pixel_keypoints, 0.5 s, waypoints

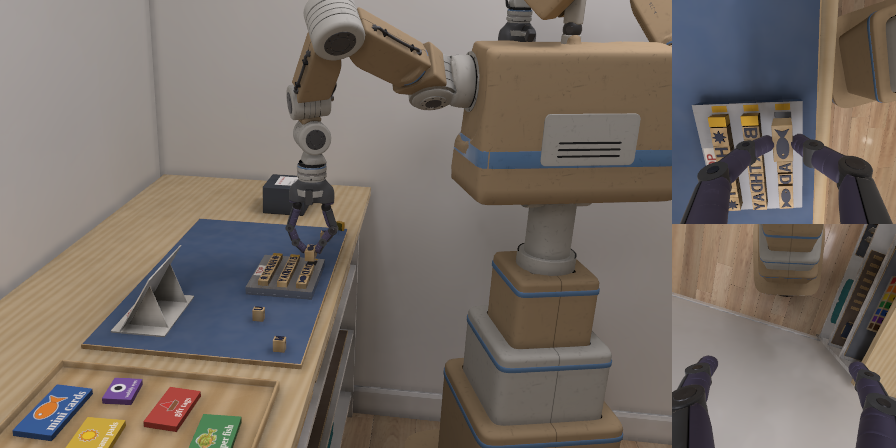R 441 -352 1782, -2 94 35, -99 3 -13, 126, tips 0 -74 146, 0 74 147. L -51 46 1490, -1 94 35, 99 6 -12, 15, tips 0 15 146, 0 -17 146. Base. Camera 629, 2 -94 -35

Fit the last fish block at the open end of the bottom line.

R679215500702289500646289500 L475453501480535501470534500t500492497i500512495 B500500500
